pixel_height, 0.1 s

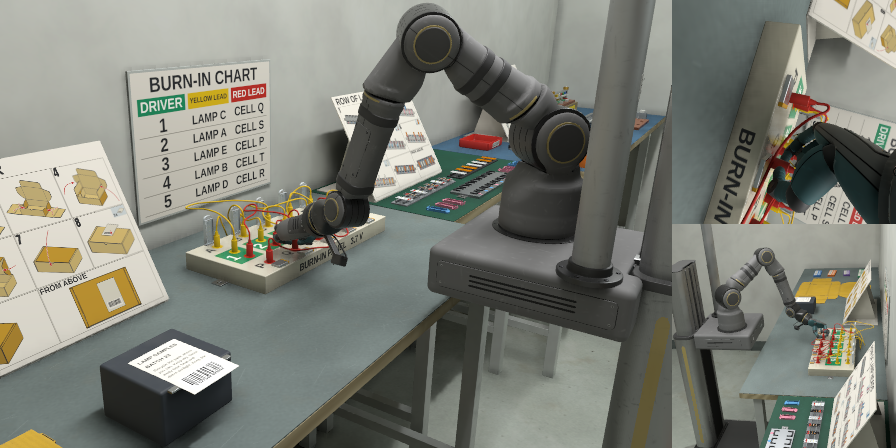R -71 450 1212, 5 58 81, -100 -1 6, 2, tips 15 28 90, 16 48 92, 6 37 53. Base. Camera 499, 1 32 95, 100 -2 0

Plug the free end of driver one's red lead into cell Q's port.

R294245041500500500498t503518489i504482487m500500500 B500500500
